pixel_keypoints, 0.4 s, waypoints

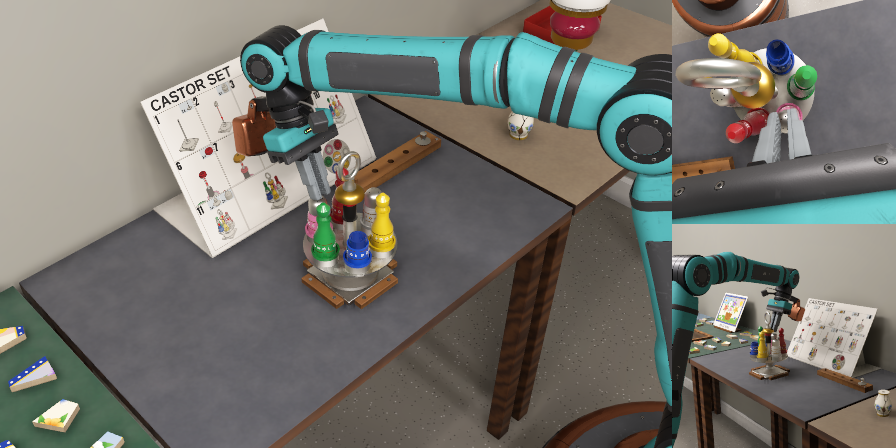R -28 -56 1320, 29 87 41, -70 48 -53, 10. Camera 1009, -2 -75 -66

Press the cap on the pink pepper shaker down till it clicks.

R461352504
